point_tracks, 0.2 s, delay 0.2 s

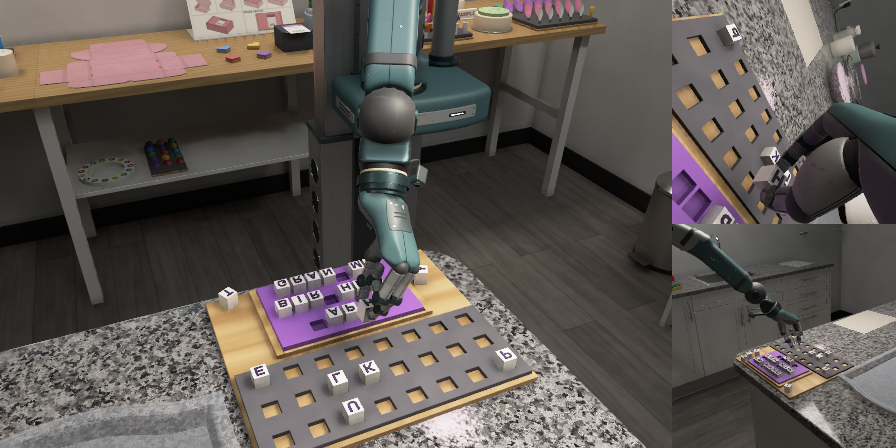R 43 100 734, -39 84 38, 39 53 -76, 7, tips 15 31 124, 15 62 125, 7 44 69. Base. Camera 561, 0 -84 -54
0: (409.2, 222.4, 0.688)
1: (363.9, 294.8, 0.744)
2: (372.9, 307.9, 0.724)
3: (0.015, 0.031, 0.124)
4: (0.015, 0.062, 0.125)
5: (0.007, 0.044, 0.069)
base: (0.000, 0.000, 0.000)

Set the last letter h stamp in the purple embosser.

0: (368.1, 218.8, 0.732)
1: (319.9, 290.3, 0.771)
2: (325.6, 298.8, 0.755)
3: (0.015, 0.035, 0.123)
4: (0.015, 0.060, 0.125)
